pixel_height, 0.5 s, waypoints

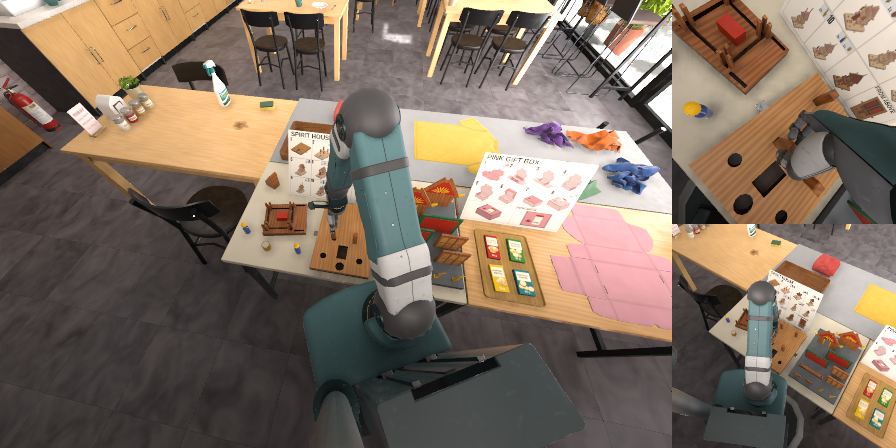R -12 777 440, 0 79 -61, 0 61 79, 9, tips 19 55 117, 24 78 95, 4 80 102. Base. Head -17 58. Camera 864, 0 85 53, 100 0 0

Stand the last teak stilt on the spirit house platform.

R332235071500500500491t502517488i500497500m500497500 B500500500
